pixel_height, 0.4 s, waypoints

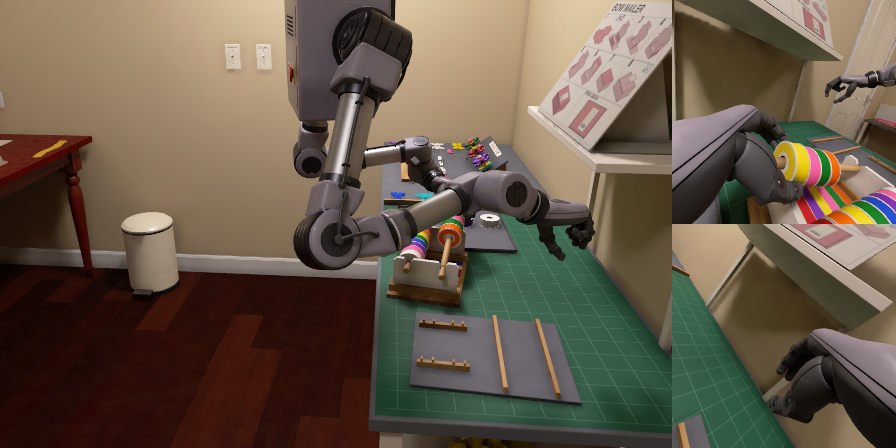R 449 453 997, 42 91 7, 82 -41 40, 30, tips 15 24 124, 22 69 125, 5 69 126, -11 40 66, -27 38 59. L 308 537 1381, -13 57 -81, -91 25 32, 52, tips 15 -12 124, 23 -79 125, 5 -79 125, -12 -43 56, -28 -40 51. Base. Camera 670, 0 38 93, 100 0 0

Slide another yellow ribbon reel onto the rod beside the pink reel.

R568246217t500500501i500500500r500500499l500500500 L453216131499500500485t501487499i500507499m500507499r500500500l500501500 B500500500
